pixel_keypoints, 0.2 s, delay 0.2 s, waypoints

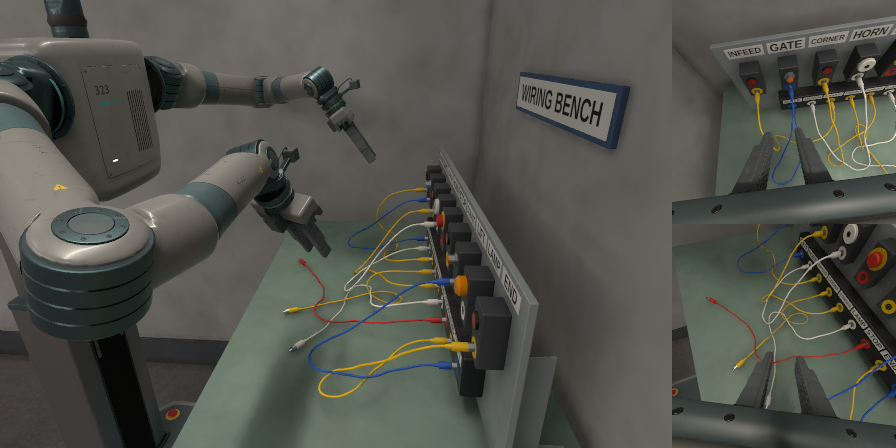R -41 49 861, 37 57 73, 79 21 -57, 34. L 104 -201 1217, 60 76 25, -11 38 -92, 34. Base. Camera 607, -3 -92 -38

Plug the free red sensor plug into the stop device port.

R460481627463520616485524636 L510349500 B500500499
